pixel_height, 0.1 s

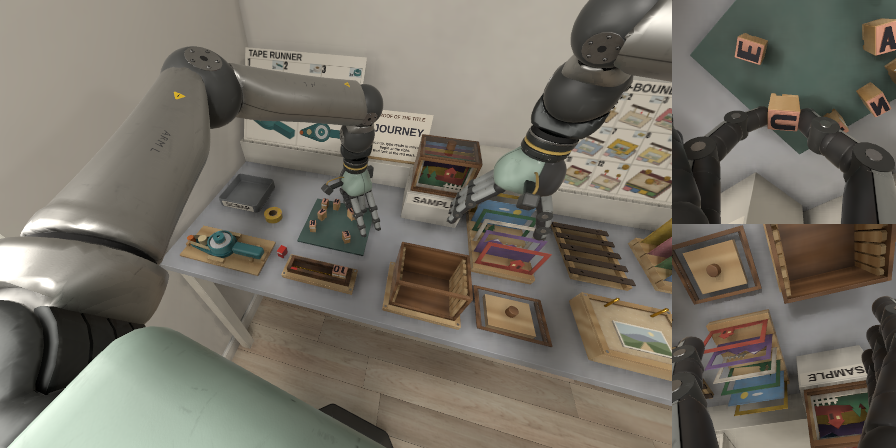R 297 358 329, 0 100 0, -91 0 41, 126, tips 0 -75 145, 23 74 147, 0 74 147, -23 74 147. L 47 532 529, 0 100 -2, -49 2 87, 18, tips 0 18 144, 23 -90 139, 0 -17 146, -23 -90 139. Base. Camera 616, 0 75 67, 100 0 0

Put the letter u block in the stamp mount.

R495219259 L346220090499526500485t500481492i500503501m500530486r500503502 B500500500
